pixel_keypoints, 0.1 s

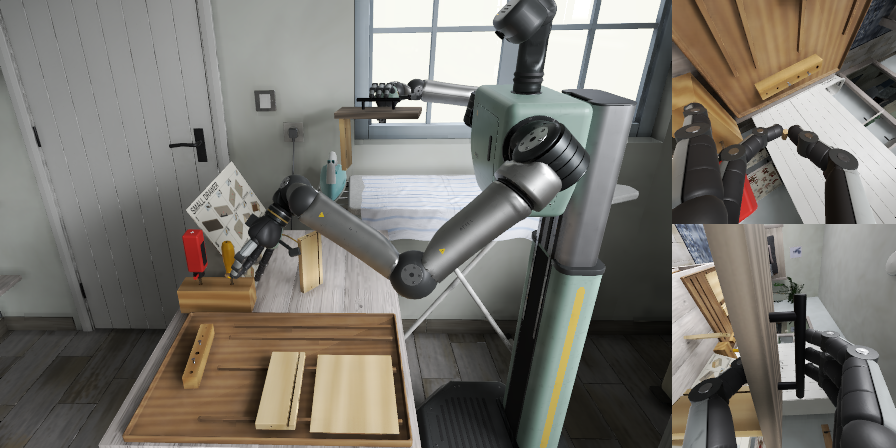R 135 -370 1421, -31 42 -85, -4 -90 -43, 47, tips 0 -35 145, 23 30 146, 0 30 146, -23 30 146. L -230 112 1066, -58 81 -3, -14 -13 -98, 4, tips 0 13 144, 23 -91 139, 0 -8 147, -23 -90 139. Base. Camera 725, -2 -91 -42

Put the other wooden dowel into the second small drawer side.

R550311500542334497542308502t500538486i500481495m500481494r500482495 L435505503404566509405565503t500497499i500495496m500504498r500500499 B500500500
